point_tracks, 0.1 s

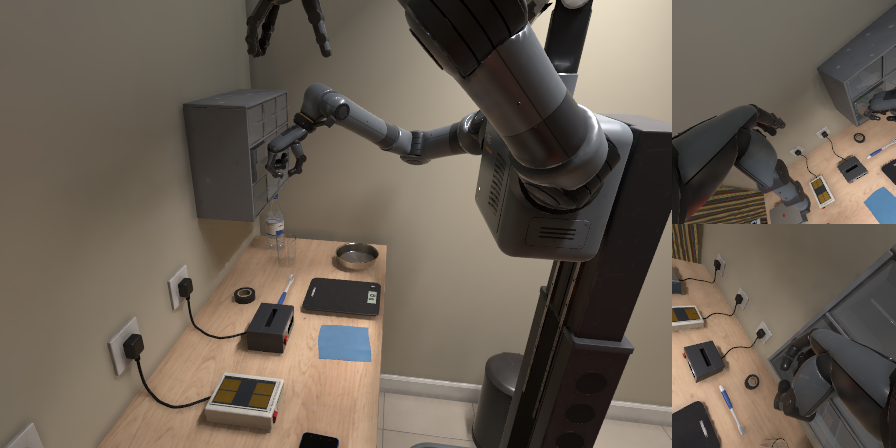R -134 -125 1065, -2 92 40, -94 12 -32, 4, tips 17 32 107, 25 61 109, 6 44 75, -13 40 67. L -76 -303 695, -2 91 40, 99 7 -12, 96, tips 17 13 122, 29 -106 123, 6 -107 125, -18 -107 121. Camera 1491, 2 -91 -40
0: (283.0, 130.2, 1.018)
1: (288.7, 175.5, 1.069)
2: (279.9, 176.2, 1.061)
3: (0.017, 0.032, 0.107)
4: (0.025, 0.061, 0.109)
5: (0.006, 0.044, 0.075)
6: (-0.013, 0.040, 0.067)
10: (289.3, -33.7, 0.646)
11: (324.4, 48.3, 0.688)
12: (258.8, 47.0, 0.701)
13: (0.017, 0.013, 0.122)
14: (0.029, -0.106, 0.123)
15: (0.006, -0.107, 0.125)
16: (-0.018, -0.107, 0.121)

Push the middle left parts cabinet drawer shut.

0: (282.1, 130.2, 1.018)
1: (288.0, 175.5, 1.070)
2: (279.0, 176.2, 1.062)
6: (-0.013, 0.041, 0.067)
10: (289.1, -33.6, 0.646)
11: (324.2, 48.4, 0.688)
12: (258.6, 47.1, 0.701)
